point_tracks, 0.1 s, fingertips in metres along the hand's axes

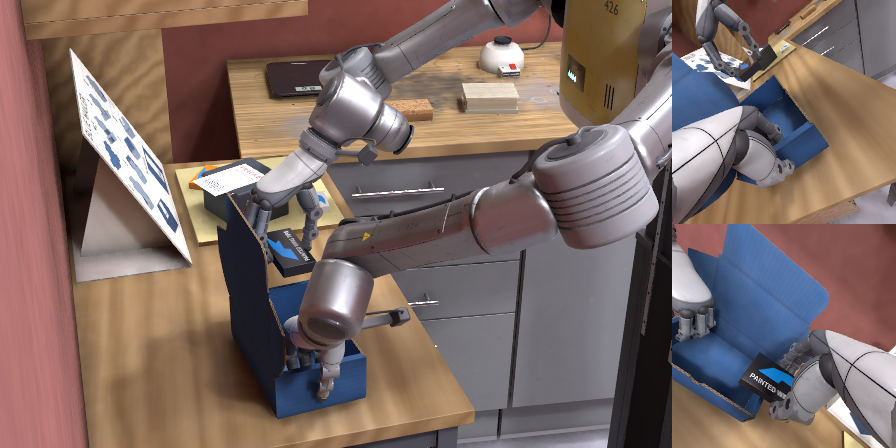R -75 35 1575, 1 88 47, -92 19 -33, 47, tips 13 18 134, 25 81 135, 7 81 135, -12 82 131. L -22 221 1437, 0 88 47, 35 44 -83, 4, tips 17 -42 133, 25 -61 135, 7 -62 134, -11 -62 130. Base. Camera 911, -1 -88 -47
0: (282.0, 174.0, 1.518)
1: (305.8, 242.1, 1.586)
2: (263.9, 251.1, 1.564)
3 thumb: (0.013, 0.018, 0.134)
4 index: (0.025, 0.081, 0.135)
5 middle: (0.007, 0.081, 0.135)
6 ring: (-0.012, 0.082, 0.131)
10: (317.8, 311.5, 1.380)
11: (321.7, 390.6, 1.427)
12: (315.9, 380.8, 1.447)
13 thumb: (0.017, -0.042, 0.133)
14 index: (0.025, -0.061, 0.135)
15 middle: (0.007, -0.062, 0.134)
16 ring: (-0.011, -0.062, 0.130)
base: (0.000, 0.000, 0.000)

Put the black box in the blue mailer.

0: (287.6, 195.4, 1.476)
1: (306.9, 265.9, 1.540)
2: (273.3, 273.0, 1.523)
3 thumb: (0.013, 0.036, 0.131)
4 index: (0.025, 0.071, 0.134)
5 middle: (0.007, 0.076, 0.134)
6 ring: (-0.012, 0.080, 0.131)
10: (318.3, 315.5, 1.383)
11: (322.0, 393.6, 1.431)
12: (317.1, 385.2, 1.448)
13 thumb: (0.010, -0.071, 0.119)
14 index: (0.022, -0.046, 0.129)
15 middle: (0.006, -0.054, 0.131)
16 ring: (-0.011, -0.058, 0.129)
